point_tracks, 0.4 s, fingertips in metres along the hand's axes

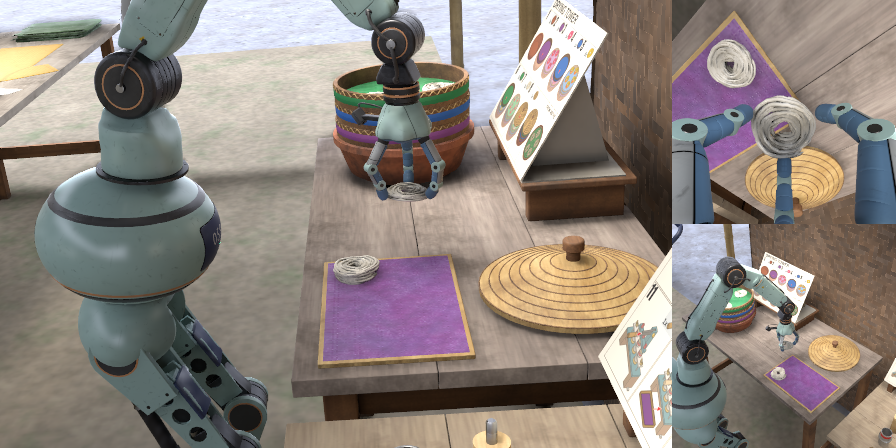R 120 -63 1550, 9 92 37, 92 -22 33, 73, tips 0 -44 146, 39 22 146, -38 22 146. Base. Camera 690, -8 -92 -38
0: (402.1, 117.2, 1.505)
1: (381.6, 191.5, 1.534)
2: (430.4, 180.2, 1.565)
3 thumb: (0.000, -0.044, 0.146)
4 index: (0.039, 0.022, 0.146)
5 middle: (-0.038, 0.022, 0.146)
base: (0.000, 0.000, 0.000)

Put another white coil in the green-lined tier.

0: (393.2, 82.1, 1.574)
1: (377.2, 152.9, 1.607)
2: (416.6, 144.4, 1.633)
3 thumb: (0.000, -0.033, 0.144)
4 index: (0.023, 0.015, 0.143)
5 middle: (-0.023, 0.015, 0.143)
